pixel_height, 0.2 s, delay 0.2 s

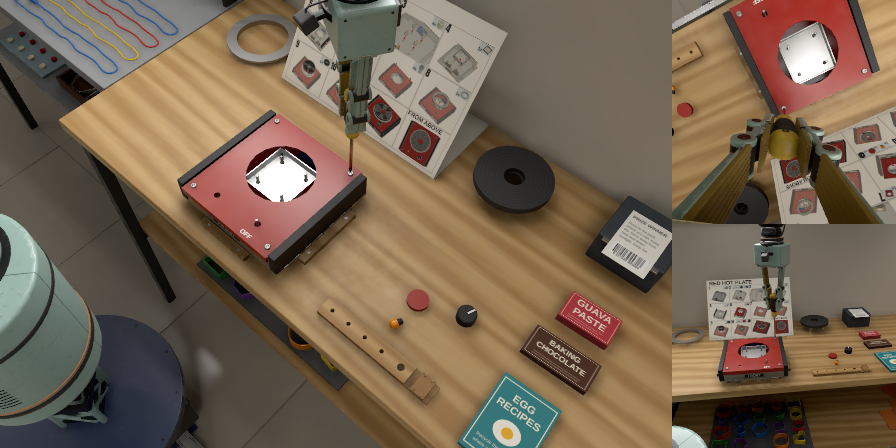R 26 726 692, 0 100 0, -25 0 97, 30. Base. Camera 947, 0 84 55, 100 0 0

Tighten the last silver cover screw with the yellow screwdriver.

R351113216500462500490 B500500500
